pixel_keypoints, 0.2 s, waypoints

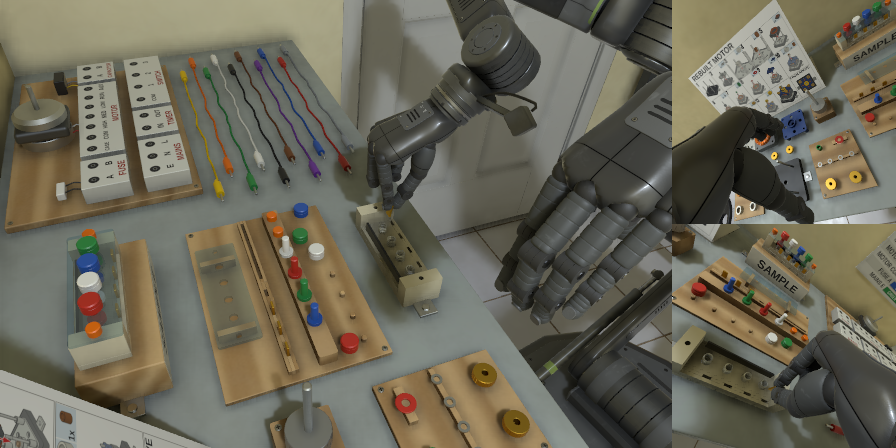R 72 -31 713, -12 75 65, -96 7 -26, 0, tips 15 38 125, 17 51 125, 7 45 65, -10 41 57, -22 41 52. L 173 21 392, -2 74 67, 86 -33 39, 96, tips 15 12 123, 21 -106 124, 4 -106 125, -13 -107 122, -28 -104 102. Camera 517, 2 -74 -67

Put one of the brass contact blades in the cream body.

R575355518564469516550471517t501510497i501495498m500500500r500500500l500500500 L798328501
